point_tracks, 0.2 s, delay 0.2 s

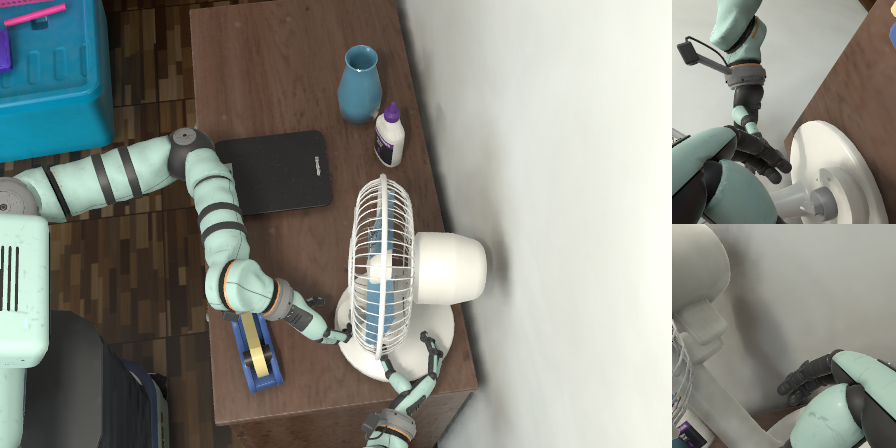R 111 195 1212, -27 -83 50, 96 -24 12, 57, tips 13 4 105, 18 74 106, 3 75 105. L -6 153 1237, 50 -7 87, -66 -68 32, 52, tips 12 -7 105, 18 -72 106, 4 -71 105. Camera 1272, 0 -43 -90
0: (428.0, 414.5, 1.153)
1: (380.7, 350.0, 1.208)
2: (426.3, 337.6, 1.217)
3: (0.013, 0.004, 0.105)
4: (0.018, 0.074, 0.106)
5: (0.003, 0.075, 0.105)
10: (291.7, 329.6, 1.133)
11: (317.1, 300.1, 1.248)
12: (345.9, 331.3, 1.225)
13: (0.012, -0.007, 0.105)
14: (0.018, -0.072, 0.106)
15: (0.004, -0.071, 0.105)

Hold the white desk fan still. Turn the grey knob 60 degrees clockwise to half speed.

0: (427.9, 414.1, 1.151)
1: (380.5, 349.6, 1.206)
2: (426.3, 337.1, 1.215)
10: (291.4, 329.1, 1.132)
11: (316.9, 299.6, 1.248)
12: (345.7, 331.0, 1.225)
15: (0.004, -0.072, 0.105)
